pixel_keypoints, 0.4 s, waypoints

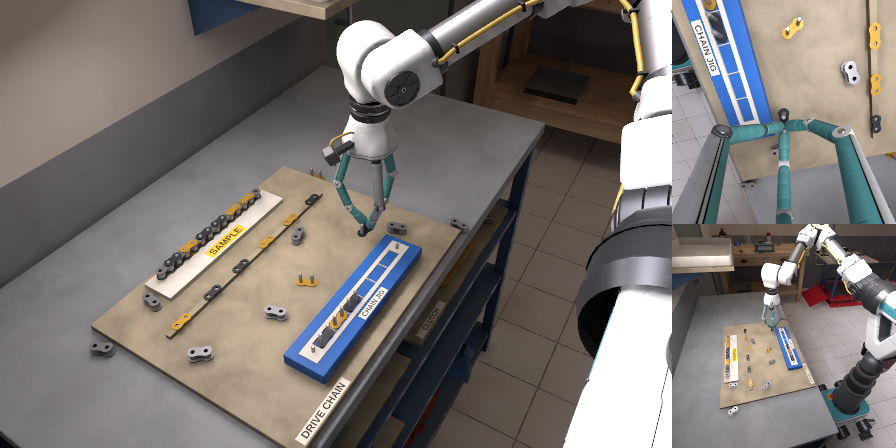R 56 -7 958, 3 75 66, -25 -63 73, 2, tips 0 -6 199, 7 4 200, -7 4 199. Base. Camera 694, -3 -76 -65

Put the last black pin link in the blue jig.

R532464411534559419529549416t500502499i494497498m504497498 B500500500
